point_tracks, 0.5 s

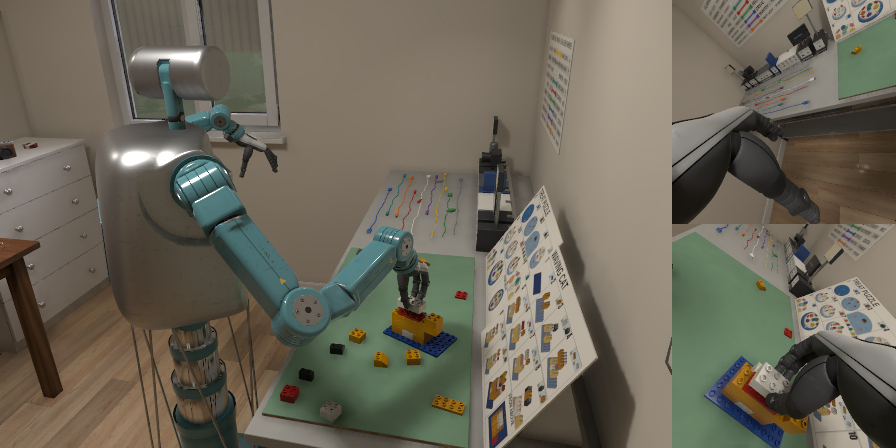R 186 186 1257, 3 92 38, 67 -30 68, 26, tips 15 26 124, 24 67 125, 7 67 125. L -265 -180 1758, 3 92 39, -90 19 -38, 96, tips 15 12 123, 21 -106 124, 4 -106 125. Base. Camera 781, -3 -92 -39
0: (412.5, 254.8, 1.211)
1: (405.7, 302.6, 1.242)
2: (416.3, 295.1, 1.273)
3: (0.015, 0.026, 0.124)
4: (0.024, 0.067, 0.125)
5: (0.007, 0.067, 0.125)
10: (254.3, 136.0, 1.711)
11: (241.2, 173.2, 1.735)
12: (273.7, 167.9, 1.780)
13: (0.015, 0.012, 0.123)
14: (0.021, -0.106, 0.124)
15: (0.004, -0.106, 0.125)
base: (0.000, 0.000, 0.000)

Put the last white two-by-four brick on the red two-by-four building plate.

0: (412.2, 258.3, 1.212)
1: (407.3, 304.7, 1.248)
2: (414.4, 299.5, 1.269)
3: (0.018, 0.051, 0.116)
4: (0.022, 0.054, 0.122)
5: (0.006, 0.056, 0.121)
10: (254.3, 136.0, 1.712)
11: (241.2, 173.2, 1.736)
12: (273.7, 168.0, 1.780)
